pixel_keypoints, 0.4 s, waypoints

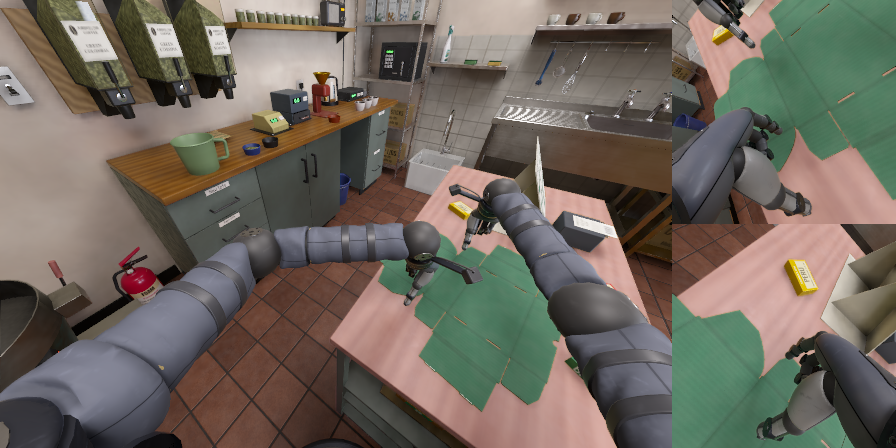R 428 49 734, -11 86 49, 53 -36 76, 62, tips 15 -6 124, 15 98 125, 6 44 75, -10 40 66, -21 39 60. L 211 172 584, -14 85 51, -67 30 -68, 63, tips 15 6 124, 15 -99 125, 6 -44 75, -10 -40 66, -22 -39 60. Base. Camera 598, 0 -77 -64

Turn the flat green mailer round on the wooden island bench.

R637492547623544552624530535t500509500i500492500m500500501r500500500l500500500 L590564561569623566580603543t500489500i500512500m500500499r500500500l500500500 B500500500
